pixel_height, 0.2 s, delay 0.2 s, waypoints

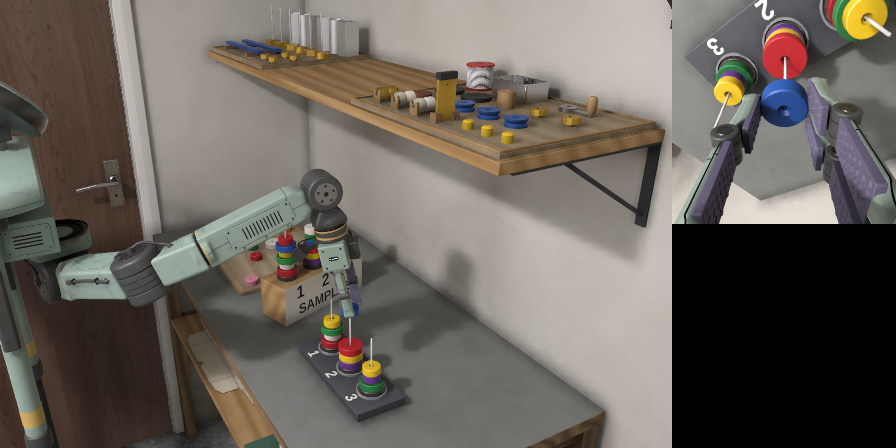R 14 642 1101, 20 98 -2, 9 0 100, 34. Base. Camera 822, -1 39 92, 100 2 0

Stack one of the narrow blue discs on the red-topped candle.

R348306170500499500467 B500500500
